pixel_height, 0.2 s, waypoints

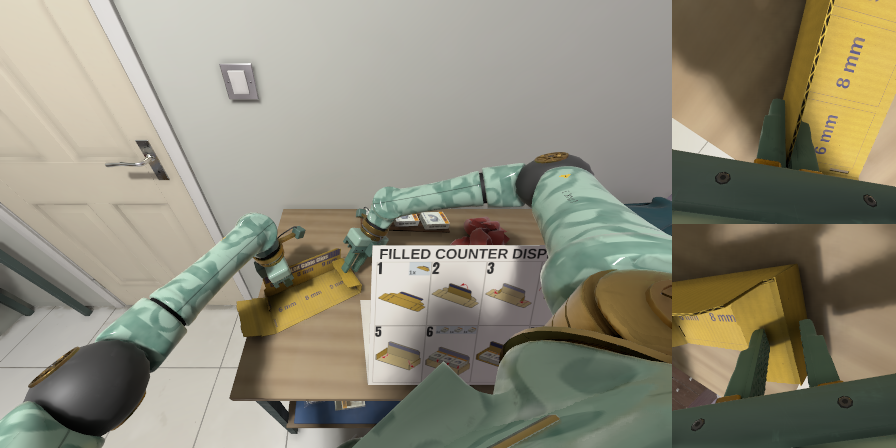R 42 513 392, -40 89 -22, 78 46 42, 28. L -133 524 355, 16 98 10, 46 1 -89, 1. Base. Head -33 42. Camera 562, 0 67 75, 100 0 0

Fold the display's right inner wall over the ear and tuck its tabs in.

R348269041507500487501 L287280038500499501499
